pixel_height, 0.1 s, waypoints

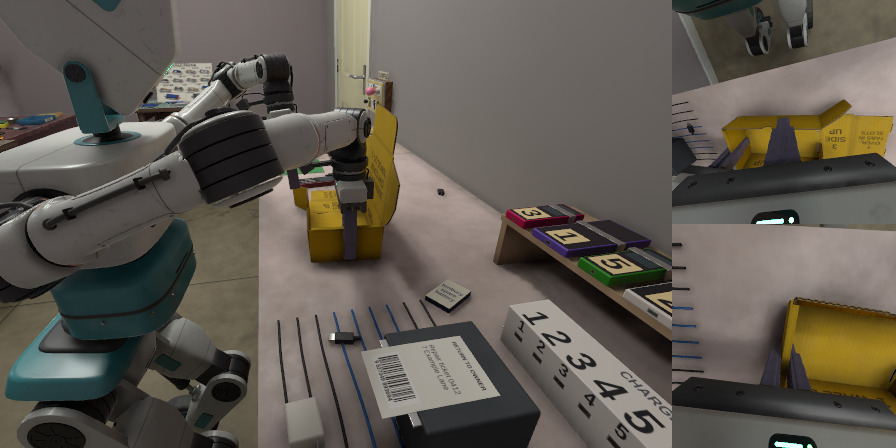R 23 382 620, 0 100 0, -9 0 100, 10. L -103 291 780, 14 97 -22, -10 24 97, 0. Camera 405, -1 46 89, 100 1 0

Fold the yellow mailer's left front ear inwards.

R349254014500499500490 L287179103524502508501
